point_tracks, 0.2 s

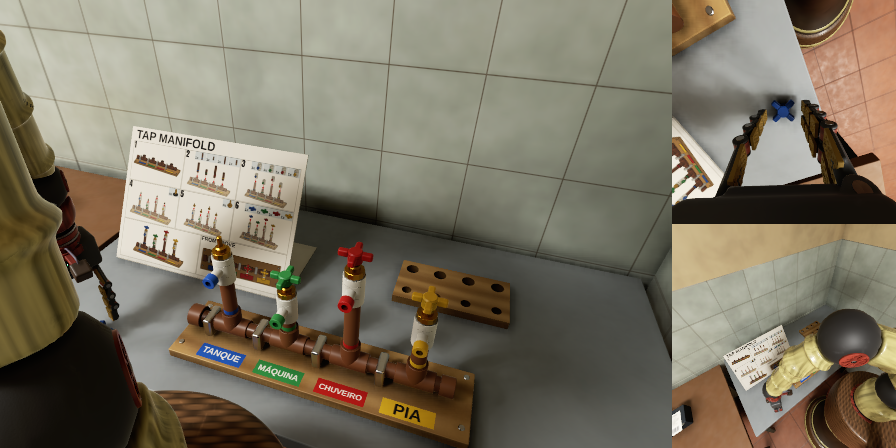R -442 175 784, -1 82 57, -65 43 -63, 56. Base. Camera 638, 2 -82 -57
0: (69.6, 269.0, 0.715)
1: (112.1, 307.8, 0.808)
2: (70.0, 331.7, 0.759)
base: (0.000, 0.000, 0.000)

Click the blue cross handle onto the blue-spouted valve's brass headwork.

0: (72.9, 276.4, 0.724)
1: (113.0, 314.9, 0.814)
2: (74.7, 336.9, 0.770)
